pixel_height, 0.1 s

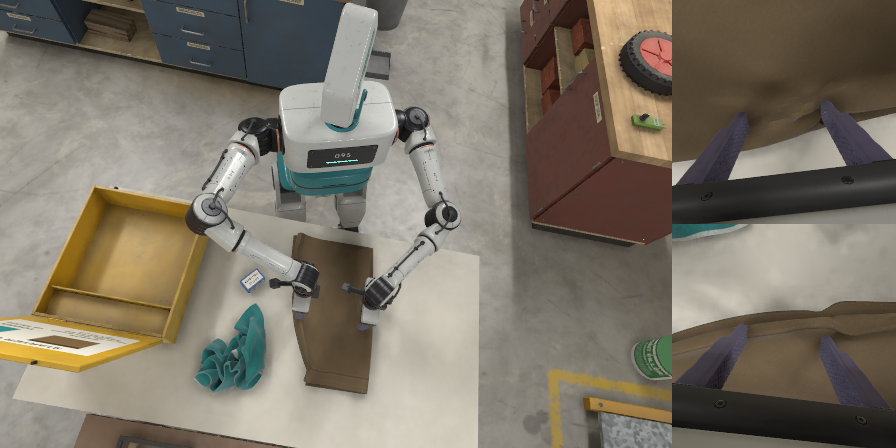R 35 1304 319, 0 100 0, 15 0 99, 90. L 231 1302 289, 0 100 0, 15 0 99, 90. Base. Camera 1330, 10 90 41, 99 -11 0

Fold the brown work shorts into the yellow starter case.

R301300022500500500501 L362311025 B500500500
